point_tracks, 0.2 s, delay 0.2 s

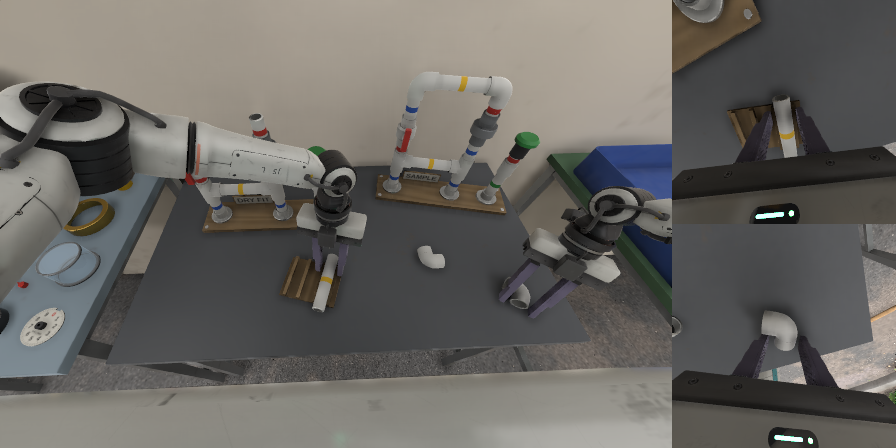R 404 174 554, -22 79 58, 82 47 -33, 50. L -15 101 593, -4 71 70, 97 20 -14, 41. Base. Head -2 54. Camera 570, 0 -58 -81
0: (557.5, 264.3, 0.485)
1: (501.4, 292.9, 0.566)
2: (535.0, 311.0, 0.543)
10: (330.4, 230.8, 0.508)
11: (341.4, 268.6, 0.589)
12: (316.3, 262.9, 0.597)
base: (0.000, 0.000, 0.000)
head: (-0.039, 0.950)

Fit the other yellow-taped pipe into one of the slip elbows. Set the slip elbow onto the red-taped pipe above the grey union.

0: (558.2, 264.5, 0.485)
1: (508.4, 296.5, 0.561)
2: (528.6, 307.5, 0.547)
10: (330.3, 230.8, 0.508)
11: (333.1, 266.7, 0.591)
12: (324.4, 264.7, 0.594)
